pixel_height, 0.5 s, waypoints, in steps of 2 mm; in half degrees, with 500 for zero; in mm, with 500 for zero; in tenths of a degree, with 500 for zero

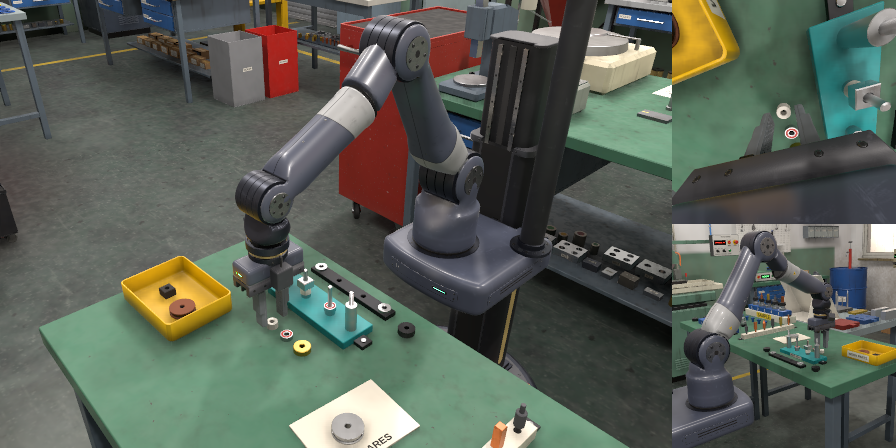R -106 625 764, 0 100 -1, 74 0 67, 31. Base. Camera 1475, 0 51 86, 100 -1 0

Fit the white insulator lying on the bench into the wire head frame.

R271319417
